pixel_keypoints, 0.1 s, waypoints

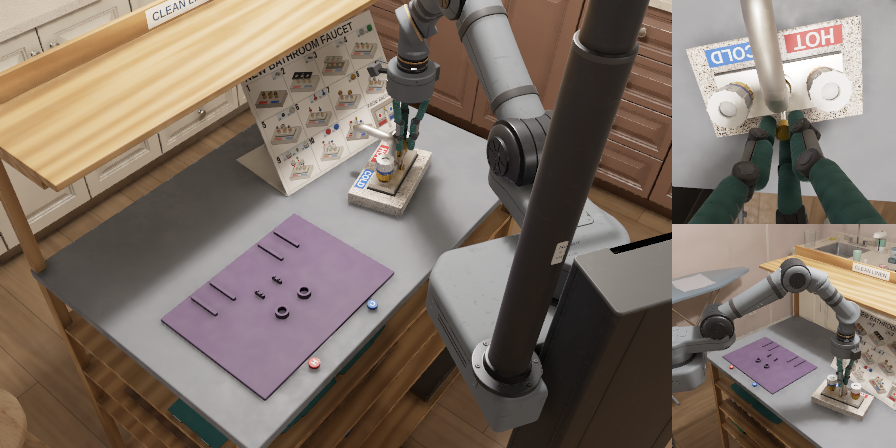R 154 -183 1549, -1 72 70, -15 -69 71, 15. Base. Camera 1072, 0 -72 -70

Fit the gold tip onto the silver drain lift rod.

R570318506568390508565379504 B500500500
